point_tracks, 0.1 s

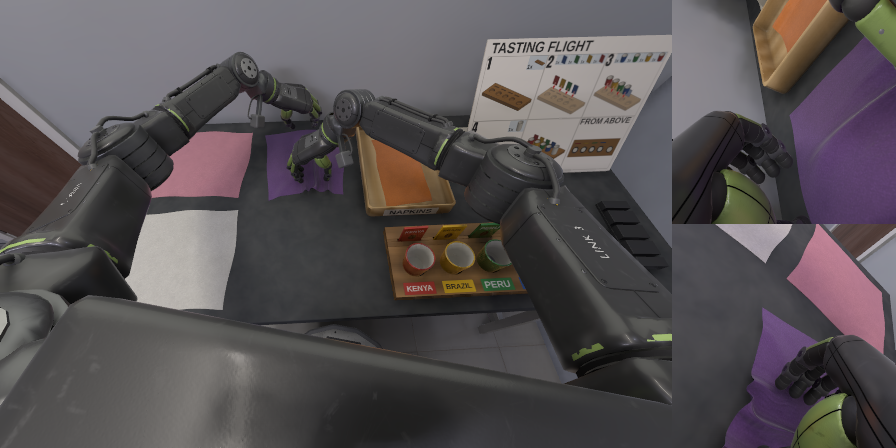R -60 -121 660, 5 44 90, -100 -1 5, 51, tips 15 13 125, 21 79 126, 4 79 125, -13 80 122, -28 82 109. L -96 -288 735, 2 18 98, -99 17 -1, 44, tips 15 -18 124, 21 -76 125, 4 -76 125, -12 -77 122, -28 -79 109. Base. Head 10 60. Camera 538, 0 -50 -87
0: (304.9, 142.6, 0.553)
1: (325.7, 175.9, 0.658)
2: (298.3, 176.0, 0.662)
3: (0.015, 0.013, 0.125)
4: (0.021, 0.079, 0.126)
5: (0.004, 0.079, 0.125)
6: (-0.013, 0.080, 0.122)
7: (-0.028, 0.082, 0.109)
10: (294.2, 94.6, 0.617)
11: (290.7, 124.6, 0.734)
12: (312.6, 121.0, 0.735)
13: (0.015, -0.018, 0.124)
14: (0.021, -0.076, 0.125)
15: (0.004, -0.076, 0.125)
16: (-0.012, -0.077, 0.122)
17: (-0.028, -0.079, 0.109)
base: (0.000, 0.000, 0.000)
head: (0.174, 1.048)

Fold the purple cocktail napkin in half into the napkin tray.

0: (302.5, 139.3, 0.542)
1: (320.1, 173.6, 0.649)
2: (300.0, 173.7, 0.652)
3: (0.015, 0.025, 0.125)
4: (0.021, 0.066, 0.126)
5: (0.004, 0.067, 0.125)
6: (-0.013, 0.068, 0.122)
7: (-0.028, 0.070, 0.109)
10: (294.2, 94.6, 0.616)
11: (290.6, 124.6, 0.734)
12: (312.5, 121.0, 0.735)
head: (0.173, 1.047)
